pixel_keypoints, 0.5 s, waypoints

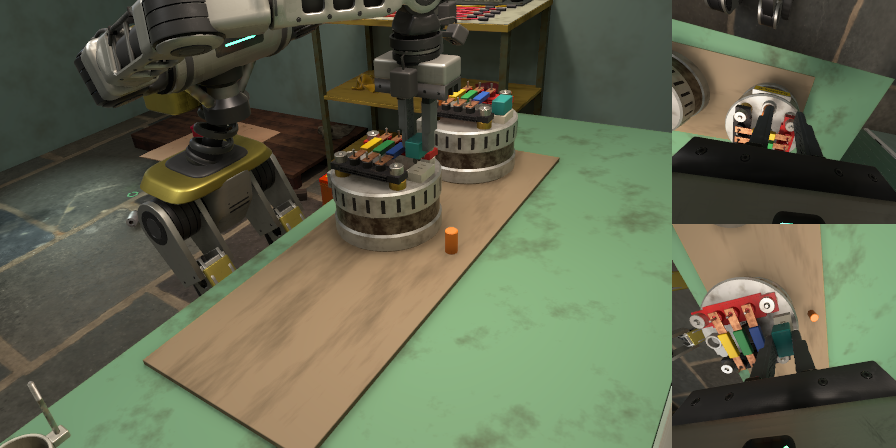R 121 -123 813, 10 85 51, 80 24 -56, 22. L 182 -304 1060, 11 85 52, 59 -47 65, 29. Base. Camera 1338, -10 -85 -52

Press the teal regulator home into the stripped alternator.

R580262507572380503591386510 L592163500 B500500500
